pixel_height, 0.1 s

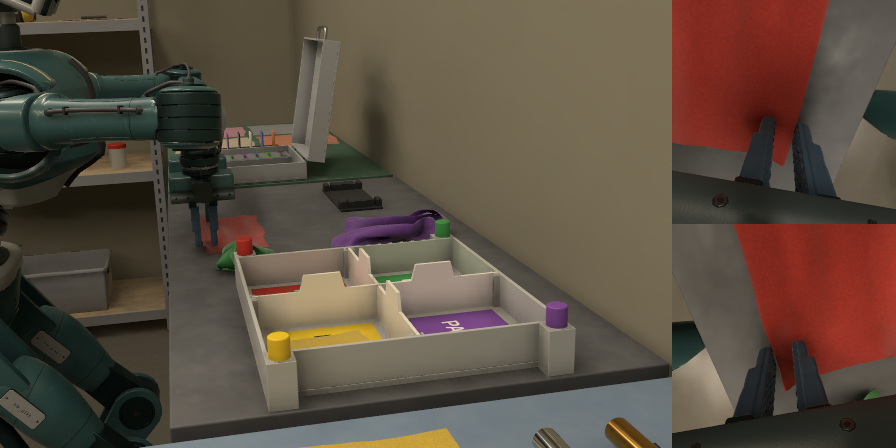R -246 381 1385, 0 100 2, 98 0 19, 16. L -284 382 1563, -1 100 1, -98 -1 -19, 17. Base. Camera 401, -1 25 97, 100 4 0

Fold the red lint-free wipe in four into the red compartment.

R201237022500500500527 L197215020500500500527 B500500500
